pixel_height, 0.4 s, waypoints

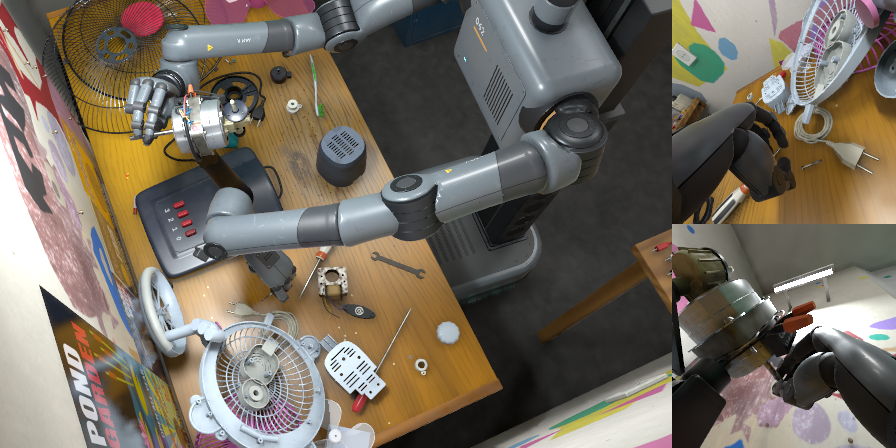R -281 987 563, -16 -4 -99, -3 -100 4, 1, tips 17 36 123, 24 53 124, 6 53 124, -14 43 56. L -84 1317 403, 0 100 2, -76 -1 64, 4, tips 18 -32 107, 25 -61 109, 6 -44 75, -13 -41 66. Base. Camera 1384, 3 93 38, 100 -4 0

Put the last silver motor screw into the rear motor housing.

R146132398500500500499t505531485i499489495m500486493r500500500 L272285045499500500501t500500500i500500500m500500499r500500499 B500500500
